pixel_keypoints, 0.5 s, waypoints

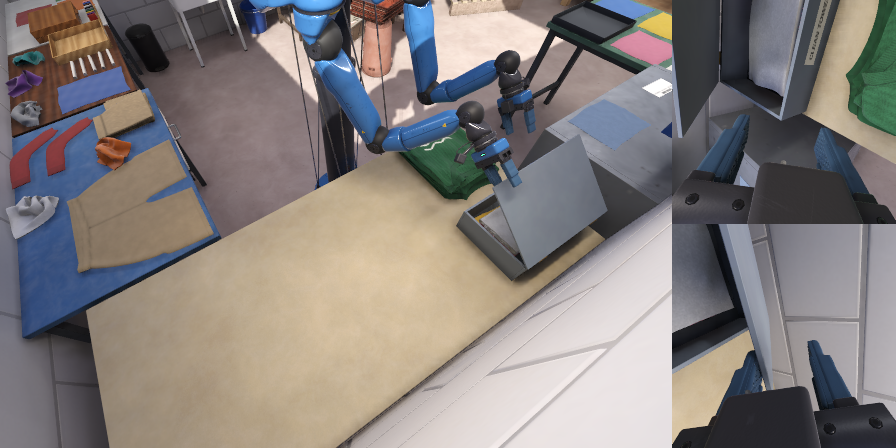R 490 -115 865, 50 86 5, 24 -8 -97, 50. L 642 -330 1054, 40 85 34, -38 -19 91, 71. Base. Camera 1792, -6 -52 -85

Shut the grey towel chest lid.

R636392561646446559661442574 L675307500 B500500500
